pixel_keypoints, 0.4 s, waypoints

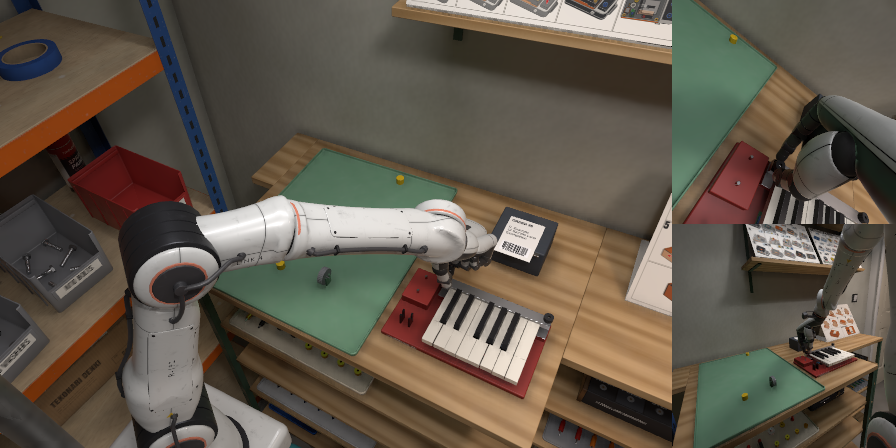R 235 106 1066, 8 71 69, 54 -62 57, 1, tips 15 50 176, 23 82 178, 9 63 99, -14 58 88, -31 57 80. Base. Camera 1801, -9 -69 -71

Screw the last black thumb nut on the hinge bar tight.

R614514499607581497613567501t505495500i499506500m500500500r500500500l501500500 B500500500
